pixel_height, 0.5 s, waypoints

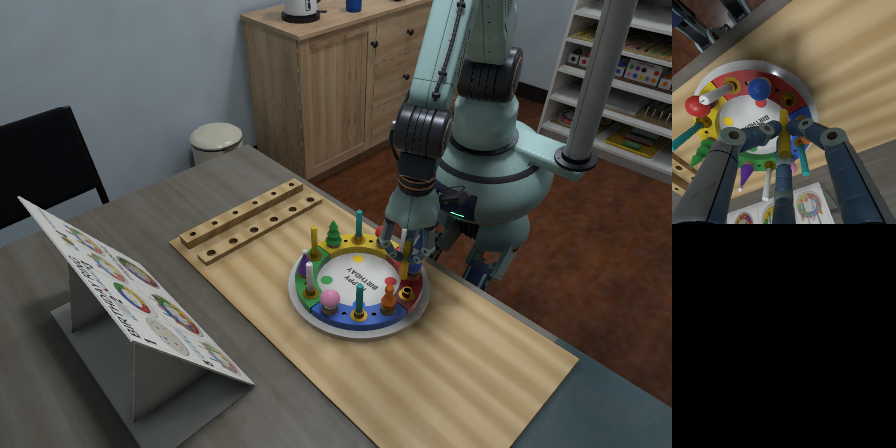R 128 600 655, -1 100 1, -29 0 -96, 8, tips 0 -11 146, 10 6 146, -11 6 146. Base. Camera 744, 0 63 78, 100 0 0

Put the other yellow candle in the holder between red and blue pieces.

R410263126499500499492t500508497i490495495m510494495 B500500500
